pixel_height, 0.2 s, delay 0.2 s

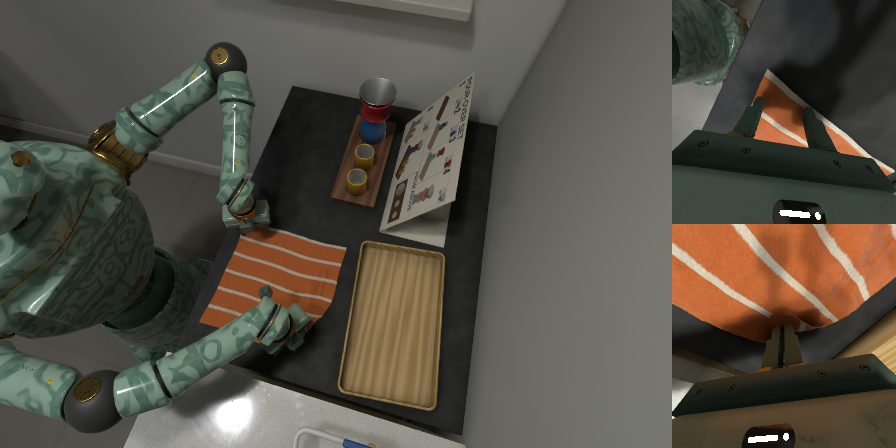R -109 908 135, 18 98 1, 75 -14 64, 4. L -242 911 419, -1 100 0, 99 1 13, 54. Base. Camera 925, -2 90 43, 100 2 0

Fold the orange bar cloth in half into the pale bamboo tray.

R303342019500500497503 L254229013500500500499
